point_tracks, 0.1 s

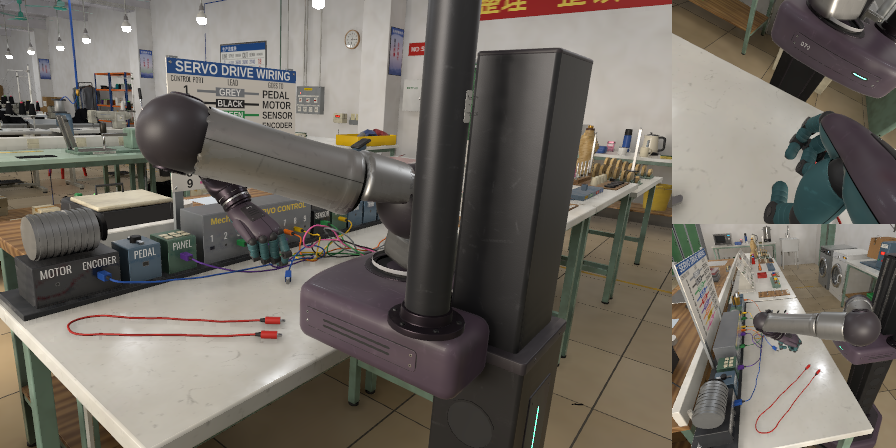R -130 83 954, 10 91 41, 73 21 -65, 15, tips 17 26 106, 17 68 108, 7 43 74, -10 40 66, -21 39 59. Base. Camera 403, 4 -97 -25
0: (261.3, 209.8, 0.905)
1: (265.8, 261.6, 0.966)
2: (276.8, 266.1, 0.943)
3: (0.017, 0.026, 0.106)
4: (0.017, 0.068, 0.108)
5: (0.007, 0.043, 0.074)
6: (-0.010, 0.040, 0.066)
7: (-0.021, 0.039, 0.059)
base: (0.000, 0.000, 0.000)

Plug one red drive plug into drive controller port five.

0: (247.9, 224.1, 0.846)
1: (256.8, 280.5, 0.900)
2: (262.8, 286.7, 0.870)
5: (0.007, 0.044, 0.073)
6: (-0.010, 0.041, 0.065)
7: (-0.021, 0.039, 0.060)
